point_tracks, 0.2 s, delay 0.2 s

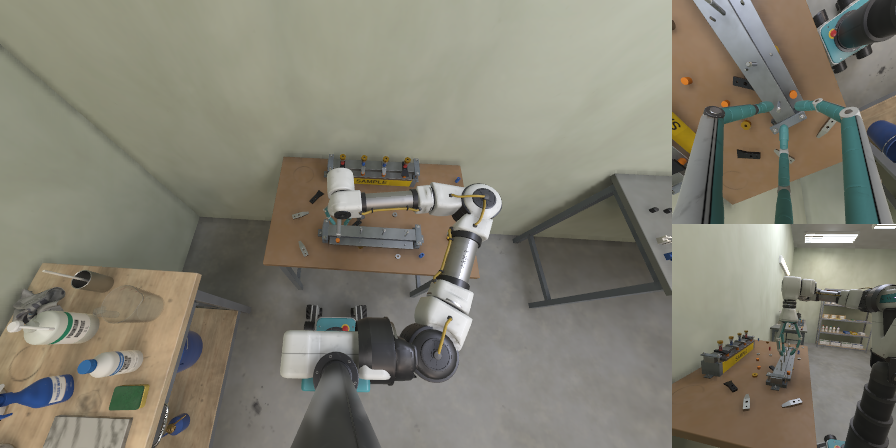R 13 8 971, 0 42 91, -90 40 -19, 38, tips 0 -25 199, 22 13 199, -22 13 199. Base. Camera 1028, 0 -41 -91
0: (338.8, 211.0, 0.862)
1: (344.9, 222.2, 0.976)
2: (331.8, 228.1, 0.966)
3: (0.000, -0.025, 0.199)
4: (0.022, 0.013, 0.199)
5: (-0.022, 0.013, 0.199)
base: (0.000, 0.000, 0.000)

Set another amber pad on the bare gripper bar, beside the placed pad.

0: (350.1, 192.5, 0.931)
1: (354.6, 204.8, 1.046)
2: (342.5, 210.2, 1.035)
5: (-0.021, 0.013, 0.199)
